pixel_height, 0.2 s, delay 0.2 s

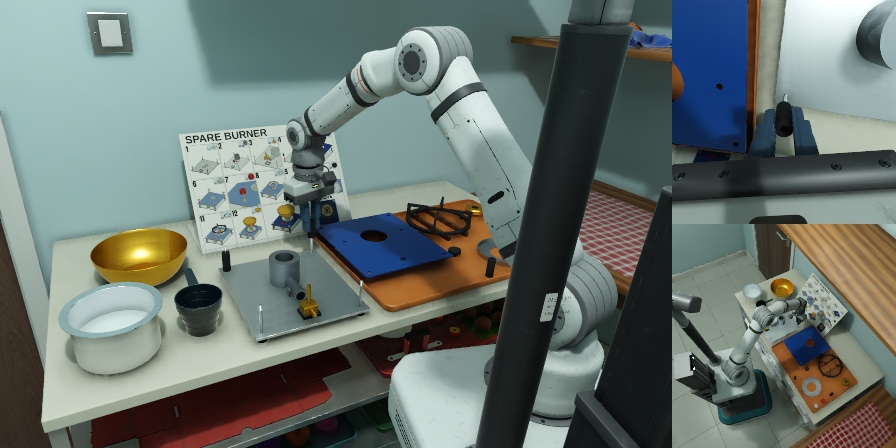R -46 493 1050, 5 100 3, -78 6 -63, 16. Base. Camera 585, 1 42 91, 100 -3 0

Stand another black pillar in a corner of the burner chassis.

R310238055496500505495 B500500500
